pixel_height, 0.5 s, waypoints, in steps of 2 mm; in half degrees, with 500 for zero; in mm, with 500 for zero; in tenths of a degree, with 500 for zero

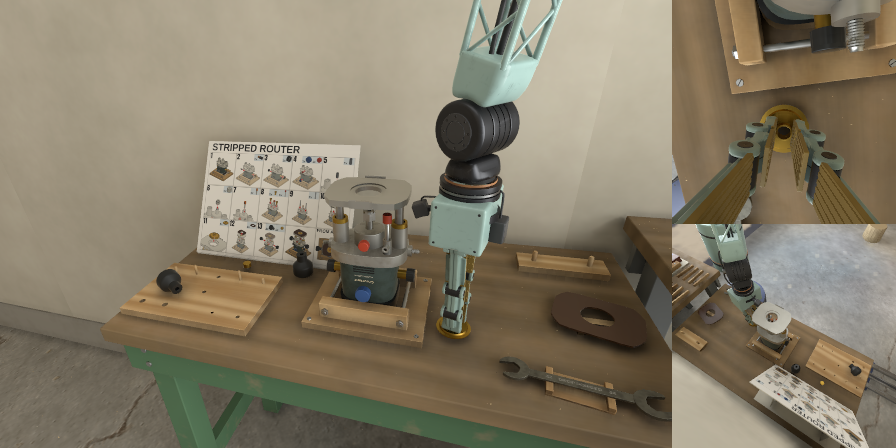R 190 474 550, -1 100 0, 53 0 85, 18. Base. Camera 1276, -3 45 89, 100 6 0

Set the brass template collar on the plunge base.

R455215499515500510492 B500500500
